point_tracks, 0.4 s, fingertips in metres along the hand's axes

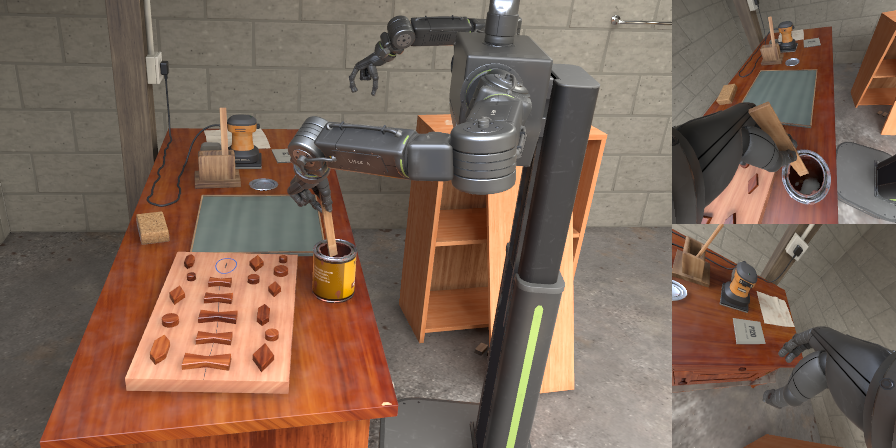R 82 -393 1917, -4 90 44, -86 -26 44, 50, tips 13 8 105, 20 70 105, 6 71 106, -9 34 55, -18 33 50. L -22 -36 1271, 40 73 56, 64 21 -73, 0, tips 12 -30 104, 20 -41 105, 5 -44 105, -9 -36 47, -18 -35 43. Base. Camera 720, 4 -90 -44
0: (365.7, 47.5, 1.865)
1: (373.5, 91.1, 1.902)
2: (352.7, 87.1, 1.933)
3 thumb: (0.013, 0.008, 0.105)
4 index: (0.020, 0.070, 0.105)
5 middle: (0.006, 0.071, 0.106)
6 ring: (-0.009, 0.034, 0.055)
7 little: (-0.018, 0.033, 0.050)
10: (297.2, 155.9, 1.204)
11: (326.9, 205.5, 1.263)
12: (320.3, 203.5, 1.278)
13 thumb: (0.012, -0.030, 0.104)
14 index: (0.020, -0.041, 0.105)
15 middle: (0.005, -0.044, 0.105)
16 ring: (-0.009, -0.036, 0.047)
17 little: (-0.018, -0.035, 0.043)
base: (0.000, 0.000, 0.000)

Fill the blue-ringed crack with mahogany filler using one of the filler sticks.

0: (365.7, 47.5, 1.865)
1: (373.6, 91.1, 1.902)
2: (352.7, 87.1, 1.933)
7 little: (-0.018, 0.033, 0.049)
10: (303.6, 188.2, 1.230)
11: (332.2, 235.3, 1.290)
12: (325.7, 233.0, 1.305)
13 thumb: (0.016, -0.046, 0.098)
14 index: (0.019, -0.036, 0.103)
15 middle: (0.005, -0.037, 0.102)
16 ring: (-0.009, -0.035, 0.047)
17 little: (-0.018, -0.035, 0.042)
